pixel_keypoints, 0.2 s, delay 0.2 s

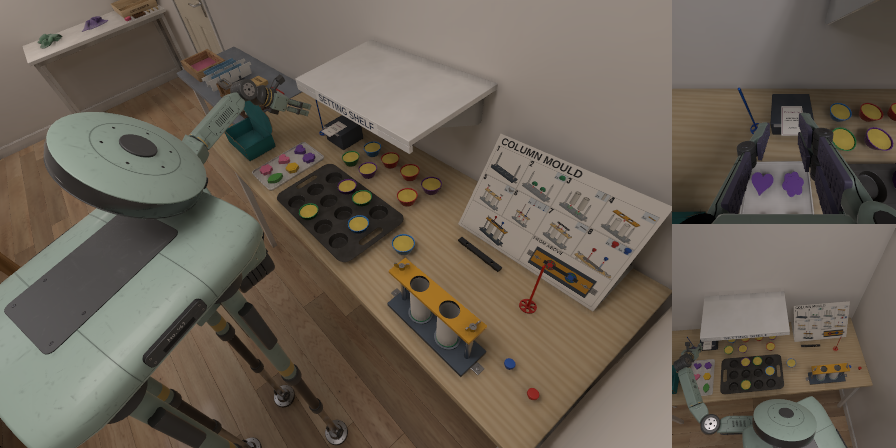R -129 -443 1416, 73 1 68, 58 53 -62, 36. Base. Camera 1764, -18 -66 -73

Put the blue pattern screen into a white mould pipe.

R446307541462310546472314552 B500500500
